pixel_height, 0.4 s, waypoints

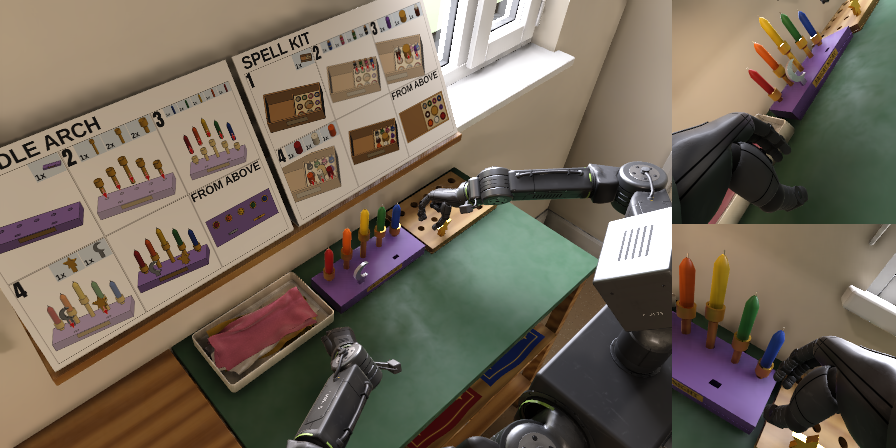R 229 971 949, -29 95 -12, -66 -11 74, 25, tips 12 20 104, 20 58 106, 5 59 105, -8 34 55, -18 33 50. L 19 1022 608, -4 99 16, 23 17 -96, 38, tips 13 -14 105, 18 -64 105, 3 -64 105, -10 -65 102, -23 -67 92. Base. Camera 1091, 0 72 70, 100 0 0

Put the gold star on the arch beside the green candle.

R442212110517502481500t500500500i500500500m500499500r500500500l500500500 L344354069500500500501t500500500i500501500m500501500r500501500l500500500 B500500500
